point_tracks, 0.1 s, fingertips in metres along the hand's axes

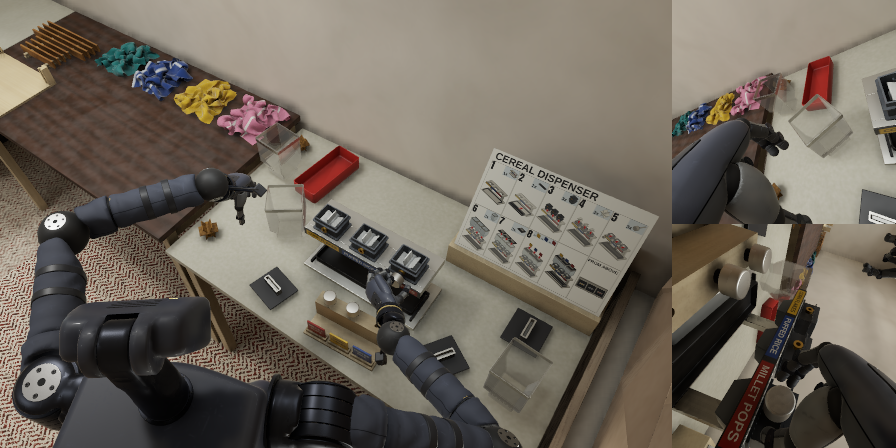R 149 147 1337, 57 -34 75, -80 -45 40, 53, tips 15 13 125, 23 80 126, 7 81 125, -10 41 62, -22 40 56. L -233 -46 1368, 4 62 78, -15 78 -61, 77, tips 15 -1 124, 24 -92 126, 6 -93 126, -10 -40 66, -22 -39 59. Base. Camera 1337, -5 -62 -78
0: (369.1, 302.1, 1.247)
1: (405.9, 287.9, 1.323)
2: (381.9, 273.8, 1.352)
3 thumb: (0.015, 0.013, 0.125)
4 index: (0.023, 0.080, 0.126)
5 middle: (0.007, 0.081, 0.125)
6 ring: (-0.010, 0.041, 0.062)
7 little: (-0.022, 0.040, 0.056)
10: (236.5, 173.4, 1.273)
11: (240.5, 219.9, 1.338)
12: (250.1, 191.6, 1.397)
13 thumb: (0.015, -0.001, 0.124)
14 index: (0.024, -0.092, 0.126)
15 middle: (0.006, -0.093, 0.126)
16 ring: (-0.010, -0.040, 0.066)
17 little: (-0.022, -0.039, 0.059)
base: (0.000, 0.000, 0.000)

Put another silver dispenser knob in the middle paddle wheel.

0: (369.0, 302.2, 1.247)
1: (405.9, 288.2, 1.322)
2: (381.6, 273.9, 1.352)
3 thumb: (0.015, 0.012, 0.125)
4 index: (0.023, 0.081, 0.126)
5 middle: (0.007, 0.082, 0.125)
6 ring: (-0.010, 0.041, 0.064)
7 little: (-0.022, 0.040, 0.058)
10: (236.5, 173.4, 1.274)
11: (240.5, 219.8, 1.338)
12: (250.1, 191.6, 1.397)
15 middle: (0.006, -0.093, 0.125)
16 ring: (-0.010, -0.041, 0.065)
17 little: (-0.021, -0.039, 0.059)
